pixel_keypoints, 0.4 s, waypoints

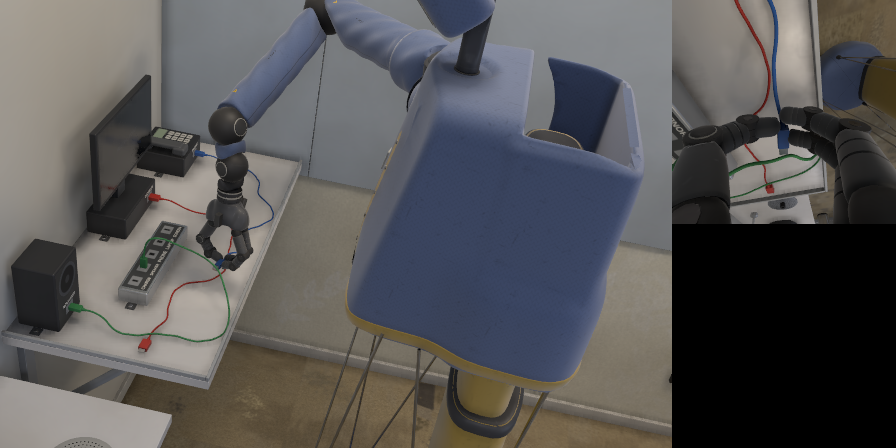R -281 98 1945, -14 89 43, 90 30 -33, 3, tips 0 -16 158, 15 4 159, -15 15 161. Base. Camera 1289, 13 -81 -57

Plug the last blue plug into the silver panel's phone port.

R391462515385530504389532503t500520487i500484490m500480489 B500500500
